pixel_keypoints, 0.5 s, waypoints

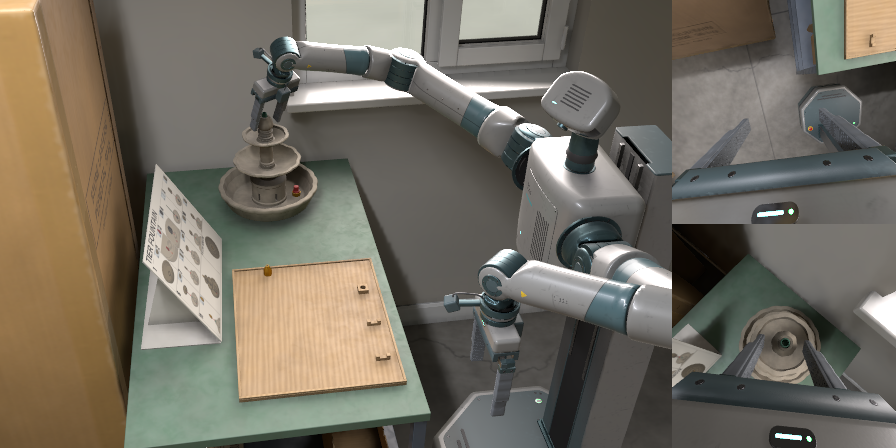R -201 -294 2213, -27 57 78, 75 -38 54, 72. L 285 297 1460, 0 81 58, -12 -58 81, 128. Base. Camera 1321, 0 -82 -58

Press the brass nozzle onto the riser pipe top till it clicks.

R439324459418377461447363459 L656663500638691500660778500 B500500500
